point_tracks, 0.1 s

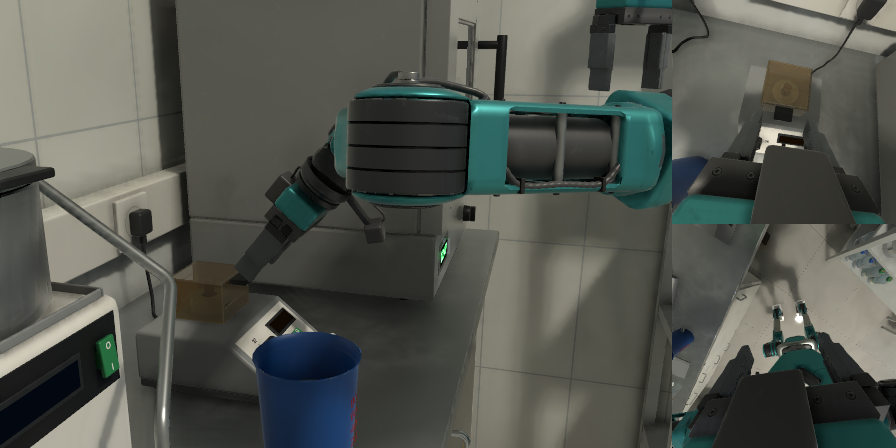R 396 -195 893, 0 97 26, 89 -12 45, 94. L -99 45 853, -61 69 39, 30 -26 92, 60. Camera 433, 0 -97 -26
0: (636.1, -13.7, 0.862)
1: (596.2, 80.8, 0.867)
2: (653.8, 78.7, 0.918)
10: (313.9, 192.5, 0.806)
11: (270.6, 249.1, 0.889)
12: (245.8, 267.8, 0.816)

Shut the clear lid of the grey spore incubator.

0: (636.3, -13.7, 0.862)
1: (596.4, 80.8, 0.867)
2: (654.0, 78.7, 0.918)
10: (331.5, 156.6, 0.789)
11: (290.4, 215.2, 0.888)
12: (256.0, 237.7, 0.783)
